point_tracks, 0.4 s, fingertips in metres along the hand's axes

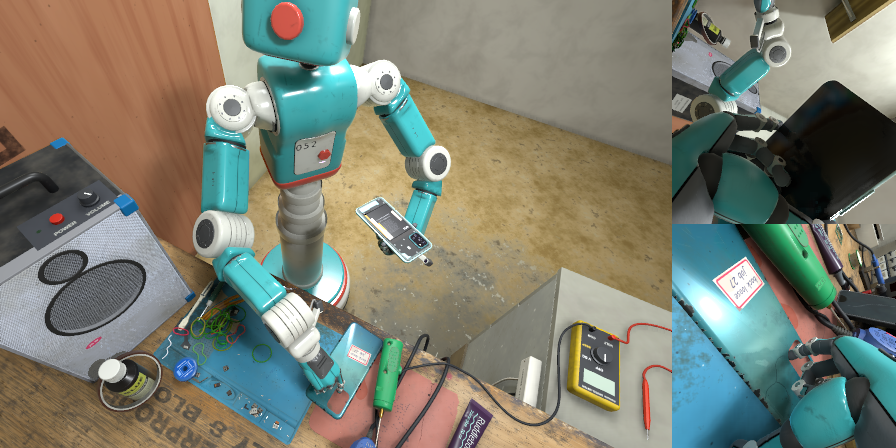R -25 266 598, -18 63 76, 81 53 -25, 47, tips 10 -8 79, 10 69 80, 4 29 49, -6 26 44, -14 25 39. L 124 20 676, 9 -52 -85, 84 -41 35, 49, tips 10 10 79, 14 -72 81, 4 -25 69, -7 -25 69, -17 -62 71. Camera 651, 7 -58 -81
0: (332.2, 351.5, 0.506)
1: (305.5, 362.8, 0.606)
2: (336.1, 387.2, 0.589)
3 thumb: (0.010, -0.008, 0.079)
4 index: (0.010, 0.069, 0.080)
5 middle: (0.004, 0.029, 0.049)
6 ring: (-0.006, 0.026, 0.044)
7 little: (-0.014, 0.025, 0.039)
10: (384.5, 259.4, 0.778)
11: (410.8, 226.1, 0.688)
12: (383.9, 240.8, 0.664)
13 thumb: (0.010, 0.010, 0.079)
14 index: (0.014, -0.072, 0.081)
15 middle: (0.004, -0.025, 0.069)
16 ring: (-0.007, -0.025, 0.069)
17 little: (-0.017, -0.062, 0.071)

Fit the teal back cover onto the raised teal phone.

0: (332.6, 360.7, 0.496)
1: (309.3, 369.9, 0.598)
2: (337.0, 391.5, 0.583)
3 thumb: (0.010, -0.002, 0.075)
4 index: (0.010, 0.064, 0.076)
5 middle: (0.004, 0.029, 0.050)
6 ring: (-0.006, 0.027, 0.044)
7 little: (-0.013, 0.025, 0.039)
10: (384.5, 259.3, 0.777)
11: (408.0, 227.5, 0.685)
12: (386.9, 239.0, 0.666)
13 thumb: (0.010, 0.008, 0.079)
14 index: (0.014, -0.068, 0.082)
16 ring: (-0.007, -0.026, 0.070)
17 little: (-0.017, -0.062, 0.070)
